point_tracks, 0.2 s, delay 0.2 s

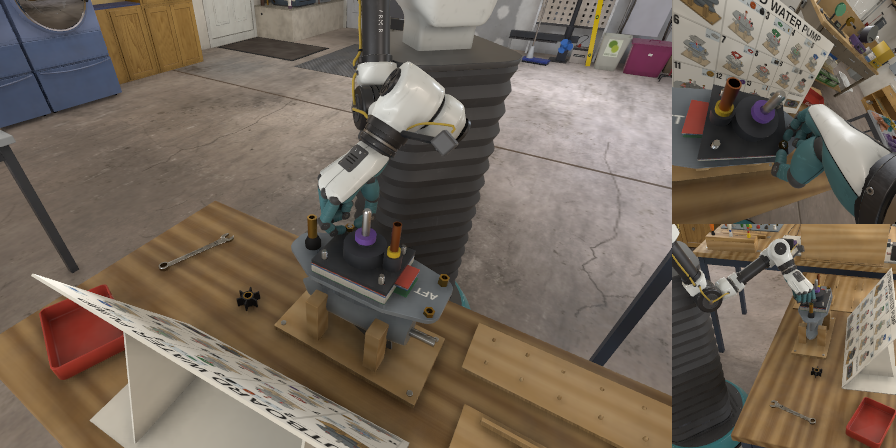R 19 12 594, -1 79 61, -87 29 -40, 8, tips 18 29 107, 18 60 108, 7 43 72, -10 40 64, -22 39 58. Base. Camera 562, 1 -79 -61
0: (349.1, 163.4, 0.521)
1: (354.0, 227.8, 0.599)
2: (339.2, 233.0, 0.588)
3: (0.018, 0.029, 0.107)
4: (0.018, 0.060, 0.108)
5: (0.007, 0.043, 0.072)
6: (-0.010, 0.040, 0.064)
7: (-0.022, 0.039, 0.058)
base: (0.000, 0.000, 0.000)

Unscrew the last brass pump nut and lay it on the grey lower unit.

0: (350.0, 163.2, 0.520)
1: (353.6, 228.8, 0.596)
2: (340.4, 232.1, 0.589)
3: (0.017, 0.032, 0.106)
4: (0.018, 0.059, 0.107)
5: (0.007, 0.043, 0.075)
6: (-0.010, 0.040, 0.066)
7: (-0.021, 0.039, 0.059)
base: (0.000, 0.000, 0.001)
